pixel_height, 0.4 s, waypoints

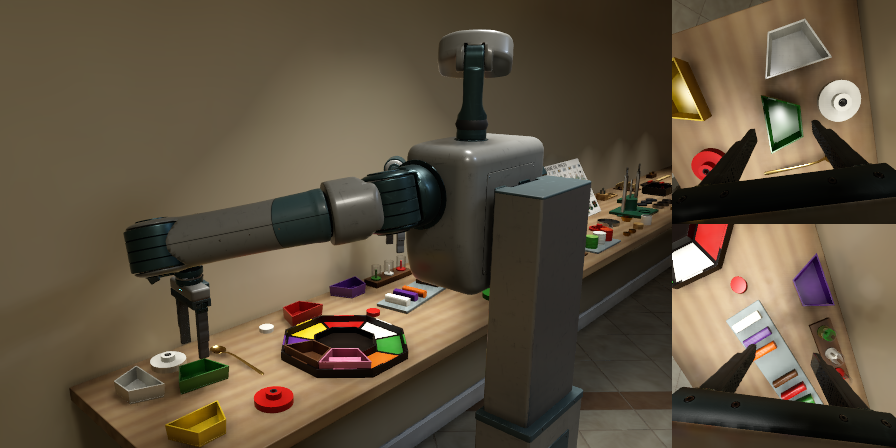R 189 587 1936, 0 100 0, -25 0 97, 94. L -356 666 1364, 1 100 -1, -61 1 79, 94. Base. Camera 764, 0 26 97, 100 1 0

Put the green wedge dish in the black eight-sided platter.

R394244177500500500500 L195349084 B500500500
